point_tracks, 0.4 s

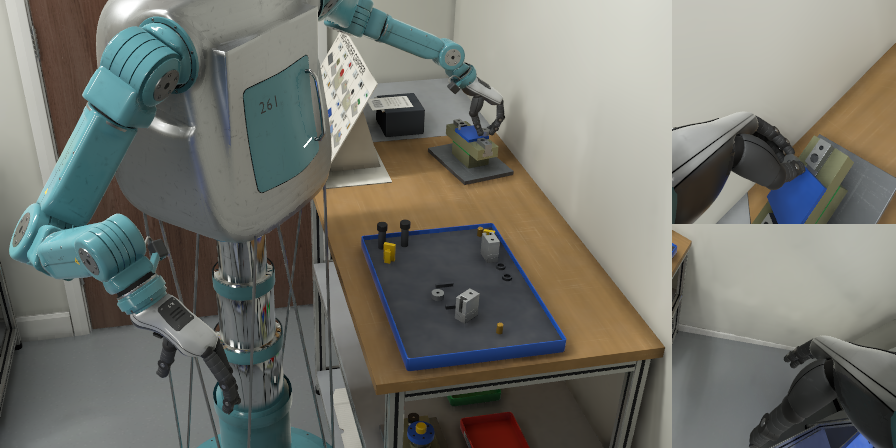R -188 216 1177, 1 85 52, 86 26 -44, 96, tips 15 -12 123, 21 106 124, 4 106 125. L 373 -237 2178, 1 85 52, -99 6 -9, 12, tips 25 -33 124, 23 -62 125, 6 -59 125. Base. Camera 1888, -1 -85 -52
0: (187.2, 312.1, 1.114)
1: (162.6, 369.0, 1.202)
2: (230.5, 398.2, 1.151)
3: (0.015, -0.012, 0.123)
4: (0.021, 0.106, 0.124)
5: (0.004, 0.106, 0.125)
10: (488.2, 83.0, 2.115)
11: (477.8, 128.3, 2.176)
12: (490.4, 127.7, 2.179)
13: (0.025, -0.033, 0.124)
14: (0.023, -0.062, 0.125)
15: (0.006, -0.059, 0.125)
base: (0.000, 0.000, 0.000)

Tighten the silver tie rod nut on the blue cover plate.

0: (186.9, 312.6, 1.114)
1: (162.3, 369.5, 1.202)
2: (230.2, 398.7, 1.151)
10: (488.3, 82.9, 2.113)
11: (480.3, 128.2, 2.175)
12: (488.3, 127.9, 2.176)
13: (0.013, -0.066, 0.108)
14: (0.021, -0.045, 0.118)
15: (0.005, -0.046, 0.118)
